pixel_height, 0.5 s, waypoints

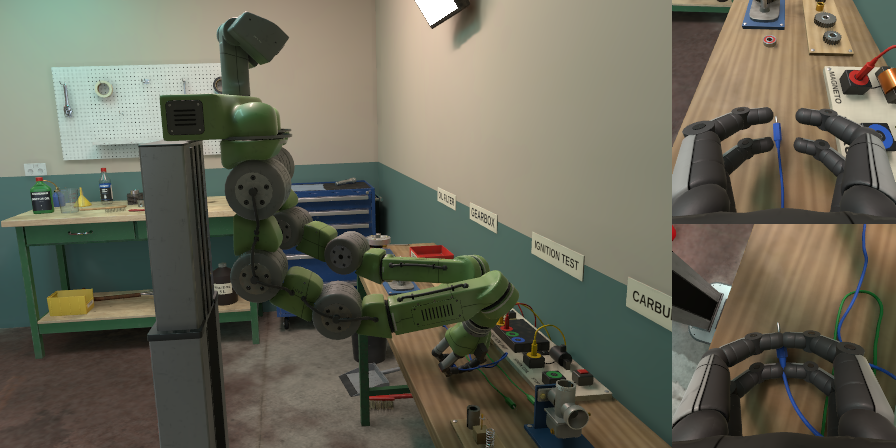R 245 566 1138, -20 84 50, 93 0 37, 0, tips 18 -6 129, 18 4 130, -18 6 128, -18 -7 128. L 286 534 1421, -6 64 77, 100 0 8, 21, tips 18 19 131, 18 -19 131, -18 -19 131, -18 19 131. Base. Camera 585, -1 20 98, 100 3 0

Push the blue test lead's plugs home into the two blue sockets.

R452365019500500500522t500487501i500514500m500514502r500487502 L445307051500500500501t500501501i500500500m500500500r500500500 B500500500
